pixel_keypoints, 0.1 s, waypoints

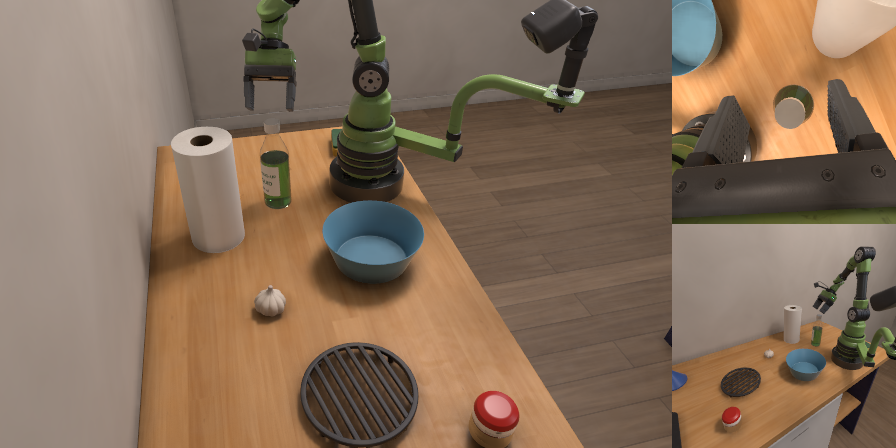R -133 -241 1041, -4 100 6, -100 -4 5, 70. Camera 707, 0 -78 -62

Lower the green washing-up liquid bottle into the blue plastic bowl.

R436258522456347522413345522
